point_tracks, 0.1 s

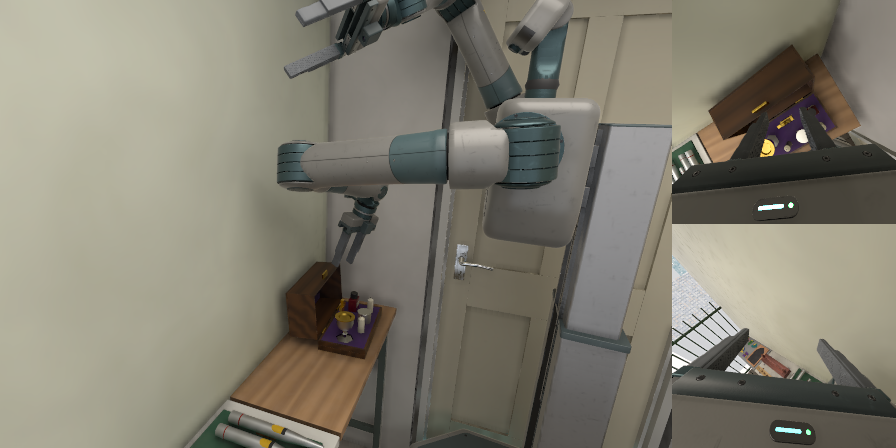R -65 -308 642, -79 52 -34, -26 22 94, 128. L 23 116 1180, -33 87 36, 67 -5 74, 58. Camera 661, 3 -96 -28
0: (350.7, 22.1, 0.683)
1: (305.4, 13.3, 0.573)
2: (290.9, 70.9, 0.712)
10: (355.6, 226.8, 1.136)
11: (350.1, 258.0, 1.209)
12: (334.1, 261.0, 1.151)

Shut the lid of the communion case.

0: (350.7, 22.1, 0.683)
1: (305.3, 13.3, 0.573)
2: (290.9, 70.9, 0.712)
10: (354.6, 230.9, 1.111)
11: (338.8, 256.5, 1.192)
12: (328.8, 263.5, 1.122)
